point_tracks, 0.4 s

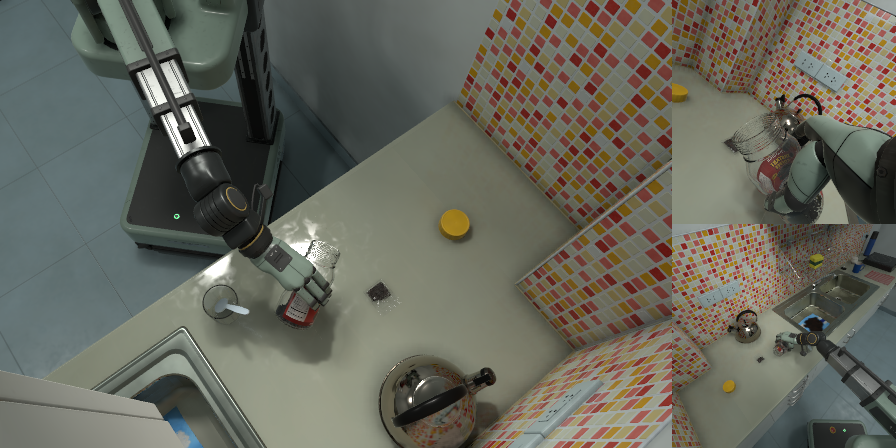R -54 114 1058, 23 48 85, 75 46 -47, 68, tips 15 7 124, 21 92 125, 4 89 125, -13 86 122. Camera 2004, 3 -36 -93
0: (287.7, 255.2, 0.957)
1: (290.2, 270.7, 1.079)
2: (323.8, 294.3, 1.037)
3: (0.015, 0.007, 0.124)
4: (0.021, 0.092, 0.125)
5: (0.004, 0.089, 0.125)
6: (-0.013, 0.086, 0.122)

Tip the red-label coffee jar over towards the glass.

0: (301.9, 266.0, 0.961)
1: (291.2, 296.7, 1.063)
2: (325.0, 310.8, 1.039)
3: (0.017, 0.046, 0.116)
4: (0.021, 0.067, 0.124)
5: (0.004, 0.078, 0.124)
6: (-0.013, 0.081, 0.122)
